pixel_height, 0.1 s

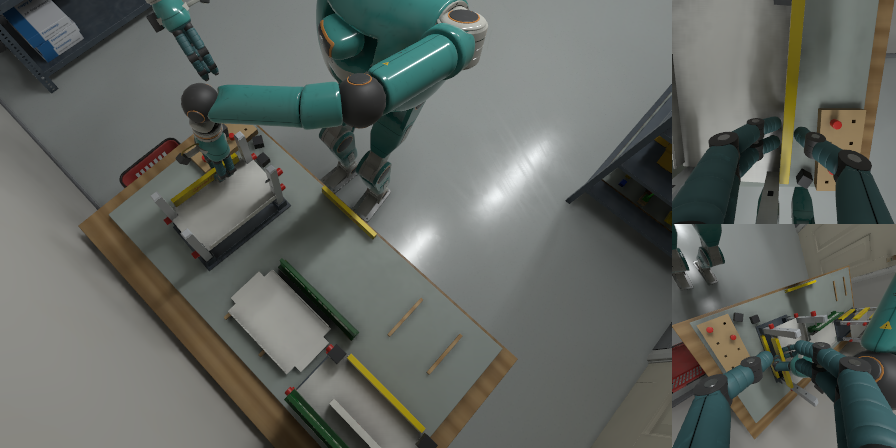R -256 776 621, 40 80 -45, 35 -59 -73, 23, tips 0 -21 145, 12 20 147, -12 20 147. L -263 960 481, -8 99 -9, -68 1 74, 14, tips 0 20 146, 12 -11 147, -12 -12 146. Base. Camera 1092, 1 94 34, 100 -1 0

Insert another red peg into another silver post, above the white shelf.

R206067316500500500501t500500500i500500500m500500500 L216167140500500500511t500502499i500491500m500492500 B500500500
